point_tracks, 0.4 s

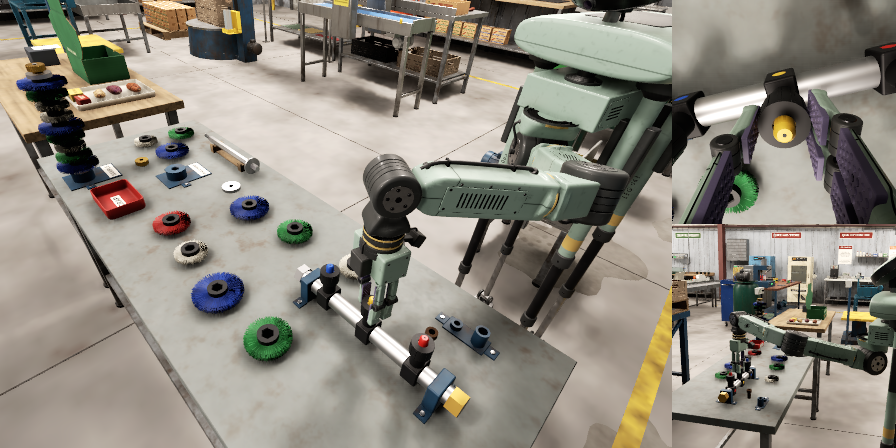R 65 142 645, -5 79 61, 50 55 -67, 36. Base. Camera 617, 5 -79 -61
0: (379.2, 252.5, 0.571)
1: (362.5, 291.5, 0.664)
2: (380.2, 313.3, 0.626)
base: (0.000, 0.000, 0.000)

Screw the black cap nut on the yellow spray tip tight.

0: (380.0, 252.4, 0.572)
1: (375.3, 293.0, 0.662)
2: (367.8, 311.4, 0.628)
